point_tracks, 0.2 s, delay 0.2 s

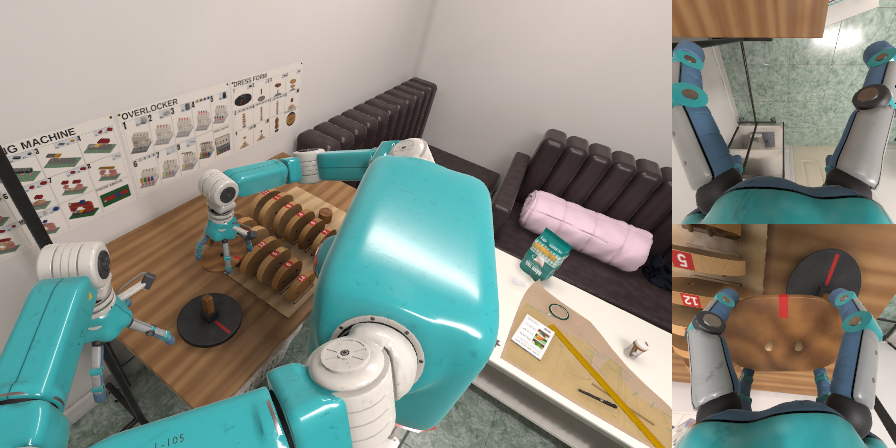R -300 76 963, -14 75 65, -92 14 -35, 117, tips 0 -66 124, 65 0 123, 0 65 124, -65 0 124. L -391 221 637, -13 75 64, 97 -2 23, 126, tips 0 90 112, 90 0 112, 0 -90 112, -90 0 112. Base. Camera 917, 13 -75 -65
0: (220.5, 217.5, 0.884)
1: (249.4, 247.0, 0.987)
2: (196.8, 255.6, 0.938)
3: (0.000, -0.066, 0.124)
4: (0.065, 0.000, 0.123)
5: (0.000, 0.065, 0.124)
6: (-0.065, 0.000, 0.124)
10: (94.9, 306.1, 0.560)
11: (159.8, 342.8, 0.653)
12: (68.5, 351.2, 0.620)
13: (0.000, 0.090, 0.112)
14: (0.090, 0.000, 0.112)
15: (0.000, -0.090, 0.112)
16: (-0.090, 0.000, 0.112)
base: (0.000, 0.000, 0.000)

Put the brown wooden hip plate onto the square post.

0: (198.8, 241.7, 0.833)
1: (228.8, 273.4, 0.926)
2: (178.4, 276.8, 0.897)
3: (-0.001, -0.054, 0.126)
4: (0.046, -0.004, 0.126)
5: (-0.003, 0.049, 0.127)
6: (-0.047, -0.004, 0.127)
10: (95.1, 306.2, 0.560)
11: (159.9, 342.8, 0.653)
12: (68.7, 351.3, 0.621)
15: (0.000, -0.091, 0.112)
